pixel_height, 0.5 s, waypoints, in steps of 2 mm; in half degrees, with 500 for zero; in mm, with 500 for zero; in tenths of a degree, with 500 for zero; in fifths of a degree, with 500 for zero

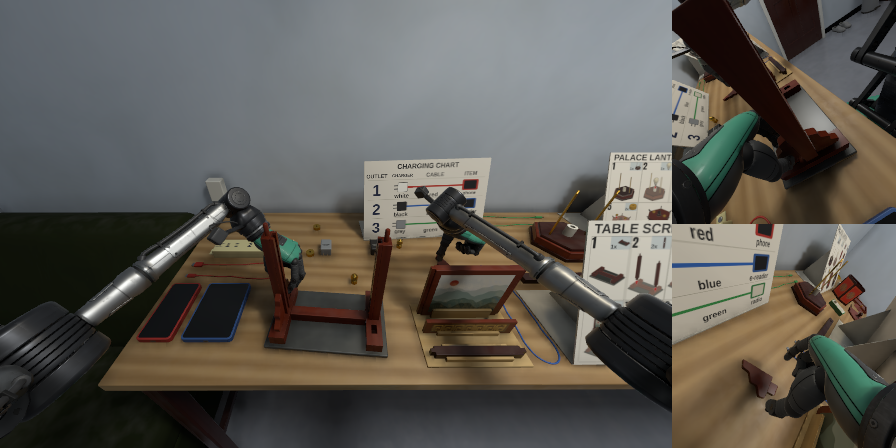R 327 459 493, 1 100 4, 94 -2 35, 47, tips 15 4 124, 15 89 126, 6 43 74, -10 40 66, -21 39 60. L -119 449 372, -2 98 -20, -99 1 11, 7, tips 15 -35 124, 24 -56 125, 7 -56 126, -10 -42 56, -22 -42 51. Base. Head 0 30. Camera 1334, 0 59 81, 100 0 0

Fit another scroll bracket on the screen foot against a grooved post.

R452252437500500500500t500500500i500500500m500500500r500500500l500500500 L285288436500499500493t502484494i498508497m499510496r500500500l500500500 B500500500 E498500
